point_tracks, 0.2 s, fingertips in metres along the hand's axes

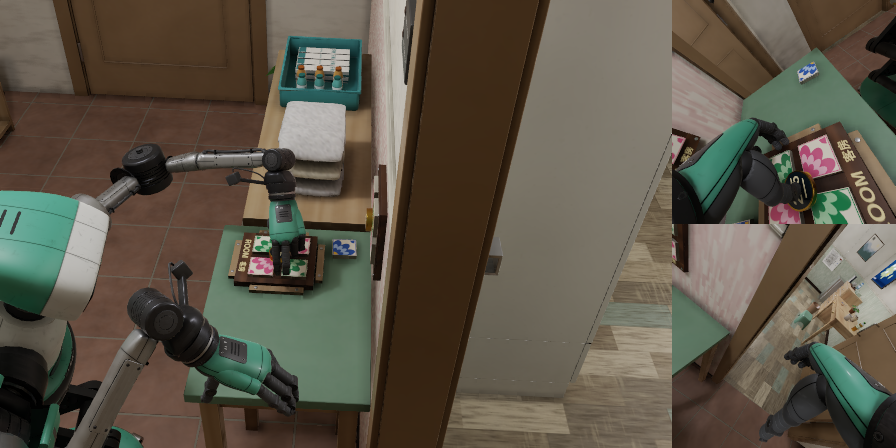R -126 246 1016, -3 76 65, 100 -2 7, 96, tips 15 -12 123, 21 106 124, 4 106 125, -13 107 122, -28 104 102. L -125 77 1572, -2 75 66, -17 -66 74, 58, tips 14 -10 124, 24 -83 126, 7 -83 126, -10 -40 66, -22 -40 60. Base. Camera 1138, 3 -76 -65
0: (242.9, 339.8, 0.937)
1: (206.5, 395.1, 1.012)
2: (287.6, 392.4, 1.020)
3 thumb: (0.015, -0.012, 0.123)
4 index: (0.021, 0.106, 0.124)
5 middle: (0.004, 0.106, 0.125)
6 ring: (-0.013, 0.107, 0.122)
7 little: (-0.028, 0.104, 0.102)
10: (277.3, 217.0, 1.492)
11: (277.1, 245.7, 1.600)
12: (281.0, 270.0, 1.543)
13 thumb: (0.014, -0.010, 0.124)
14 index: (0.024, -0.083, 0.126)
15 middle: (0.007, -0.083, 0.126)
16 ring: (-0.010, -0.040, 0.066)
17 little: (-0.022, -0.040, 0.060)
base: (0.000, 0.000, 0.000)

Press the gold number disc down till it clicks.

0: (245.2, 338.8, 0.939)
1: (208.5, 394.2, 1.014)
2: (289.5, 391.6, 1.022)
10: (278.5, 221.3, 1.507)
11: (278.1, 253.1, 1.607)
12: (281.2, 272.1, 1.560)
13 thumb: (0.018, -0.015, 0.125)
